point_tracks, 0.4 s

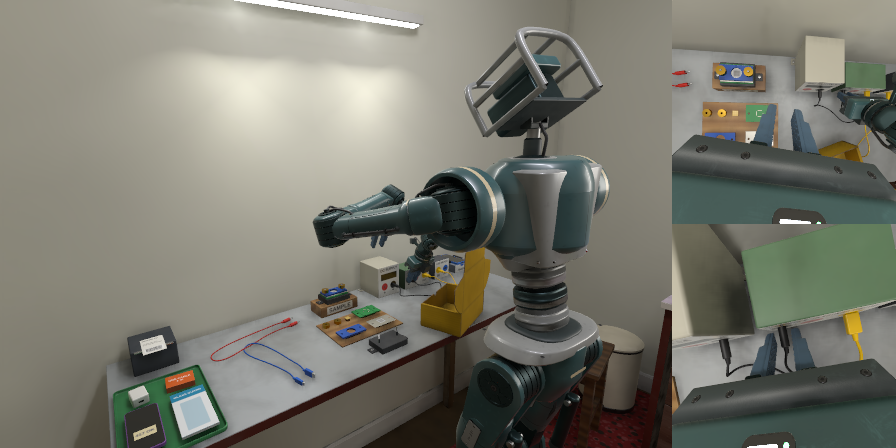R 312 224 1526, -20 78 59, 84 -18 51, 22. L 146 68 1303, -15 74 65, 93 -12 35, 22. Base. Camera 629, -4 -97 -23
0: (420.9, 256.3, 1.455)
1: (407.3, 278.8, 1.516)
2: (414.8, 276.3, 1.537)
10: (384.7, 216.7, 1.225)
11: (381.9, 241.6, 1.311)
12: (371.2, 243.3, 1.296)
base: (0.000, 0.000, 0.000)

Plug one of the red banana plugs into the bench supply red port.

0: (424.5, 247.3, 1.422)
1: (410.4, 270.4, 1.484)
2: (418.3, 267.9, 1.505)
